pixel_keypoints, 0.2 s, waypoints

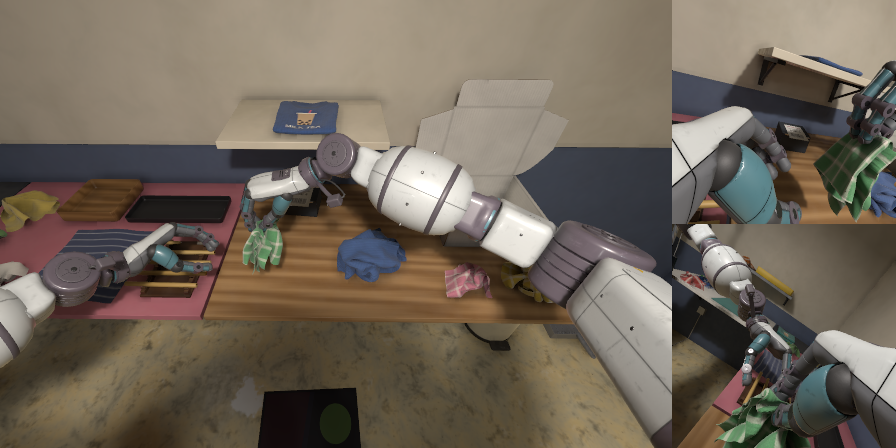R -179 0 703, -37 68 63, -93 -26 -27, 0, tips 22 50 154, 30 71 155, 6 64 156. L -314 75 739, 78 34 53, 4 81 -58, 40, tips 21 -28 153, 30 -88 154, 6 -88 154. Base. Head 0 43. Camera 1505, 0 -73 -68

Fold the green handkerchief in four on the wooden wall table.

R440433489431494489423491489t501517494i500490496m501493497 L321529512374562497378527504t500500500i500500500m500501500 B500500500 E499500
